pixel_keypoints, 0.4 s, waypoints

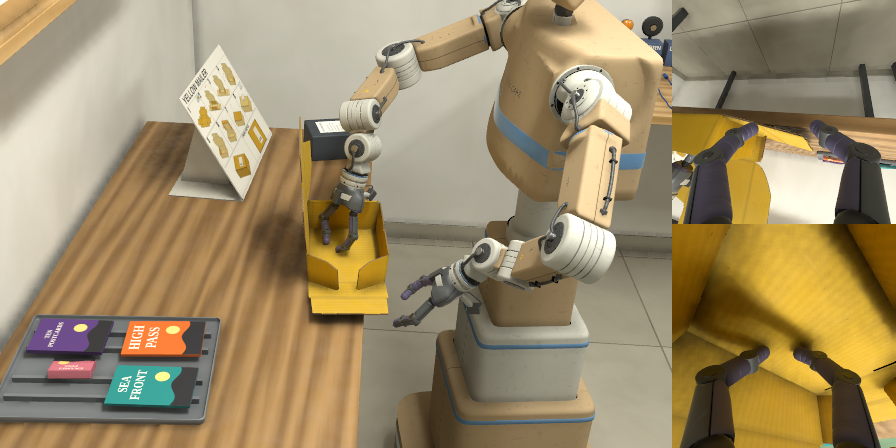R -5 47 2023, -28 92 28, 66 40 -64, 26, tips 0 -25 144, 0 18 144. L 136 170 1788, -67 44 60, -25 62 -74, 60, tips 0 39 146, 0 -38 147. Base. Camera 1048, 3 -87 -49

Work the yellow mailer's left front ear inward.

R512462502489526504507542499t500494504i500510503 L610587501562645499570601502t500500500i500500500 B500500500
